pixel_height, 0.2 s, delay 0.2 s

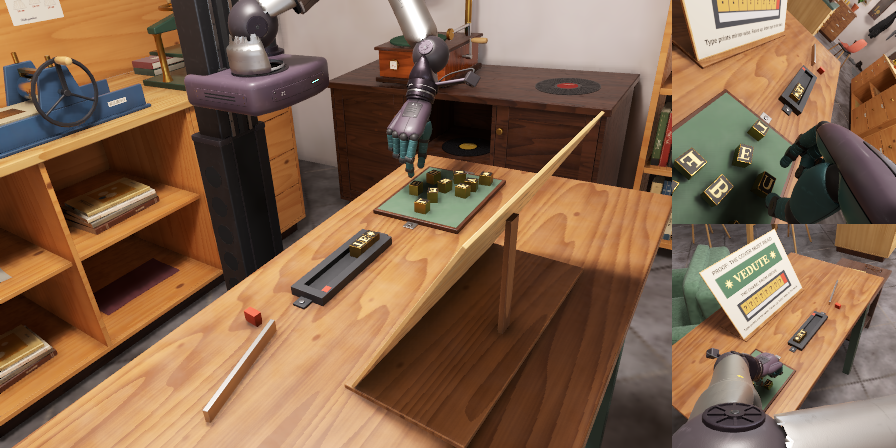R 130 457 1050, 0 100 0, -53 0 -85, 20, tips 15 23 124, 15 71 125, 6 44 74, -10 40 66, -21 39 59. Base. Camera 528, -4 48 87, 100 9 0

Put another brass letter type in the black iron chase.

R415170063500500500499t500500500i500500500m500500500r500500500l499500499 B500500500
